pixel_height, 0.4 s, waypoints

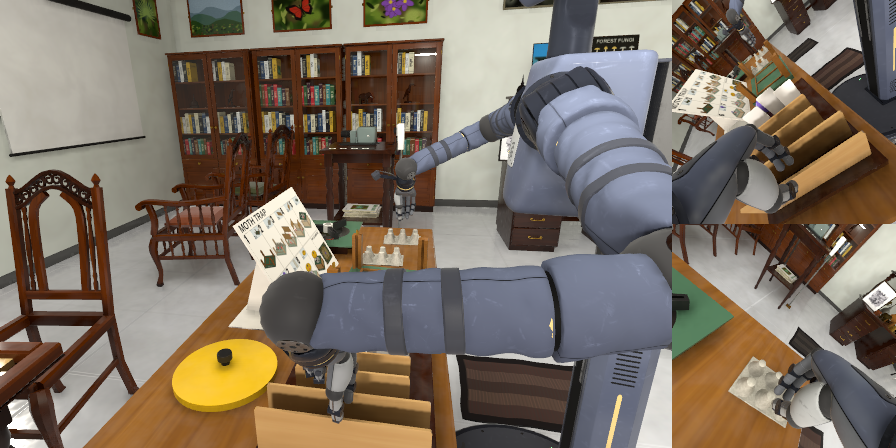R 226 414 1398, -1 100 0, 15 0 99, 3, tips 15 38 124, 21 56 125, 4 55 125, -12 53 122, -28 54 110. L -4 381 427, 0 100 0, -19 0 -98, 19, tips 15 -30 124, 24 -64 126, 6 -64 125, -10 -40 66, -21 -39 60. Base. Camera 501, -1 30 95, 100 2 0

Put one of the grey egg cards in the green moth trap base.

R400218069500501500542t500475500i500520500m500524500r500523500l500523501 L339401120500500500501t500501500i500501500m500500500r500500499l500500500 B500500500
